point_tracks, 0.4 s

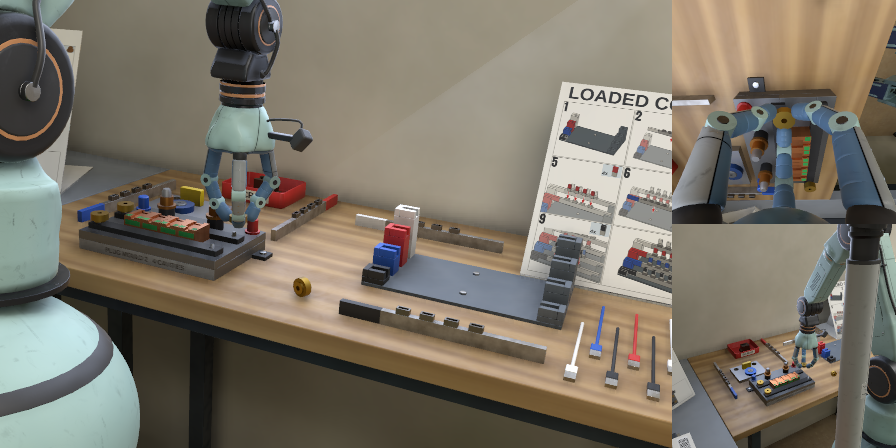R -132 -15 1012, -7 95 31, -81 13 -57, 20, tips 0 -18 146, 16 9 147, -16 9 147. Base. Camera 381, 7 -95 -31
0: (240.5, 125.1, 0.975)
1: (250.8, 210.5, 1.023)
2: (224.6, 214.0, 1.001)
3: (0.000, -0.018, 0.146)
4: (0.016, 0.009, 0.147)
5: (-0.016, 0.009, 0.147)
base: (0.000, 0.000, 0.000)

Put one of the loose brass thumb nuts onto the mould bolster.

0: (237.0, 125.2, 0.987)
1: (241.5, 209.7, 1.034)
2: (226.9, 212.7, 1.016)
3: (0.000, -0.013, 0.144)
4: (0.010, 0.005, 0.143)
5: (-0.010, 0.006, 0.144)
